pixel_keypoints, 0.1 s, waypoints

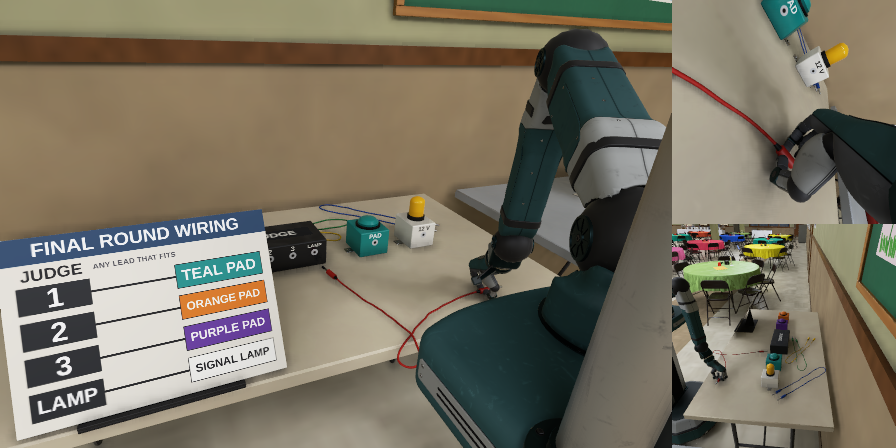R 371 173 1059, 27 84 47, -24 -41 88, 0, tips 18 36 105, 18 58 107, 7 43 66. Base. Camera 583, 4 -91 -41

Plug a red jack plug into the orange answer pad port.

R640527494648590494643583494t501511494i503486491m500500498 B500500500
